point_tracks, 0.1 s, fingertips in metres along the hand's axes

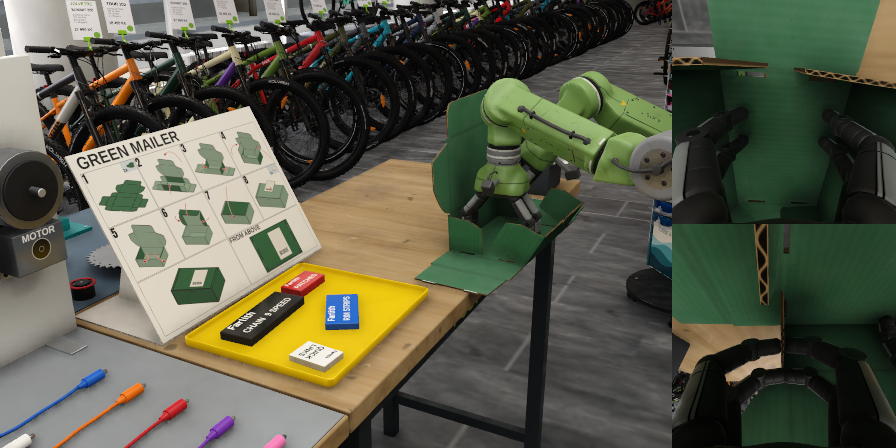R 347 -66 1465, -46 68 57, -54 30 -79, 0, tips 18 -8 129, 18 6 130, -18 5 129, -18 -5 130. L 305 29 1328, 3 94 34, -85 -15 51, 82, tips 18 50 147, 18 -48 146, -18 -51 146, -18 51 147. Base. Camera 1341, -4 -94 -34
0: (540.5, 147.9, 1.396)
1: (505.6, 189.7, 1.473)
2: (502.2, 192.3, 1.457)
3 thumb: (0.018, -0.008, 0.129)
4 index: (0.018, 0.006, 0.130)
5 middle: (-0.018, 0.005, 0.129)
6 ring: (-0.018, -0.005, 0.130)
10: (501.5, 176.5, 1.288)
11: (472.7, 234.1, 1.354)
12: (525.6, 243.1, 1.302)
13 thumb: (0.018, 0.050, 0.147)
14 index: (0.018, -0.048, 0.146)
15 middle: (-0.018, -0.051, 0.146)
16 ring: (-0.018, 0.051, 0.147)
base: (0.000, 0.000, 0.000)

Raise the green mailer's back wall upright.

0: (540.6, 153.3, 1.398)
1: (506.1, 195.0, 1.475)
2: (502.7, 197.7, 1.458)
3 thumb: (0.018, 0.004, 0.122)
4 index: (0.018, -0.016, 0.113)
5 middle: (-0.018, -0.015, 0.115)
6 ring: (-0.018, 0.015, 0.115)
10: (501.6, 183.9, 1.290)
11: (472.3, 241.0, 1.357)
12: (526.6, 250.2, 1.304)
13 thumb: (0.018, 0.050, 0.146)
14 index: (0.018, -0.051, 0.148)
15 middle: (-0.018, -0.050, 0.146)
16 ring: (-0.018, 0.056, 0.146)
